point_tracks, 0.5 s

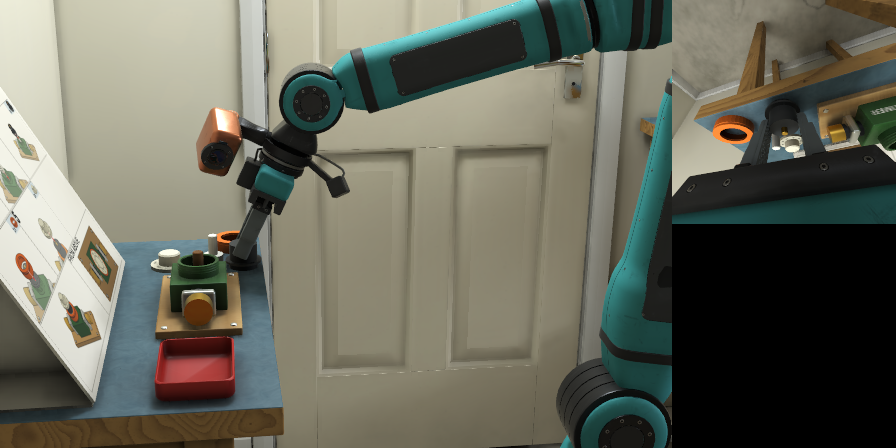R -127 27 1367, -42 87 26, 3 30 -95, 37. Camera 1344, 0 -95 -30
0: (278.6, 165.9, 1.336)
1: (244.1, 236.3, 1.394)
2: (241.6, 249.4, 1.340)

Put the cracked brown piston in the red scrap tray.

0: (277.7, 158.9, 1.332)
1: (243.8, 227.9, 1.399)
2: (240.4, 245.0, 1.327)
